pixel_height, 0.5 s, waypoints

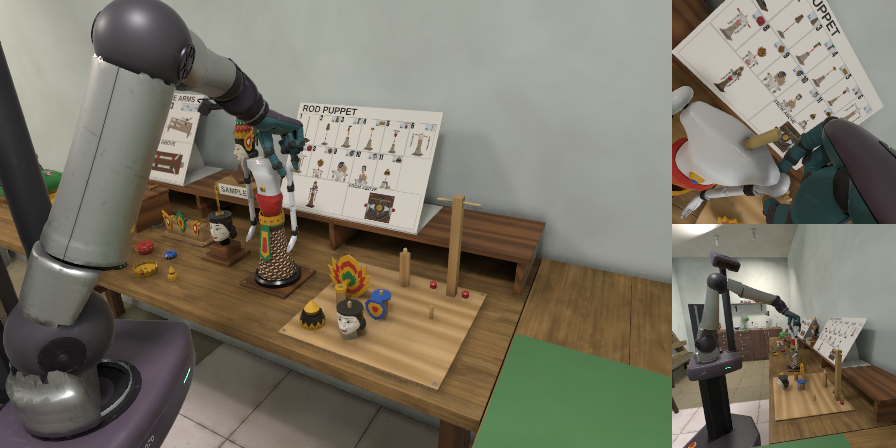R -114 303 958, 25 96 -10, 53 -4 85, 16, tips 15 25 124, 16 69 125, 7 44 64, -10 42 57, -22 42 52. Base. Camera 592, -2 42 91, 100 4 0

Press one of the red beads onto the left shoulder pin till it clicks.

R288156314501502502497t500503499i500497500m499499510r500497508l501497507
